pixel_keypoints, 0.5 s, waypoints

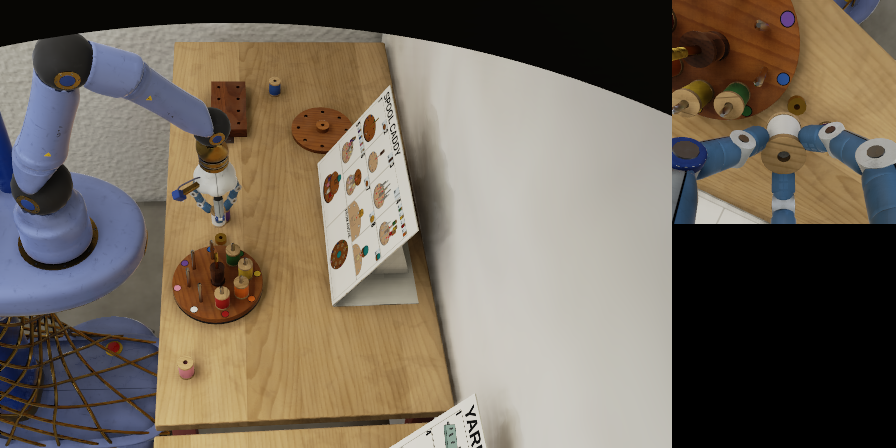R -253 -30 1764, -6 62 78, -21 -78 59, 26, tips 0 -21 146, 18 10 146, -19 10 146. Base. Camera 1512, 7 -62 -78

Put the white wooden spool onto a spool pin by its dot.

R356474421359540427361521423t500509497i487493493m513493494
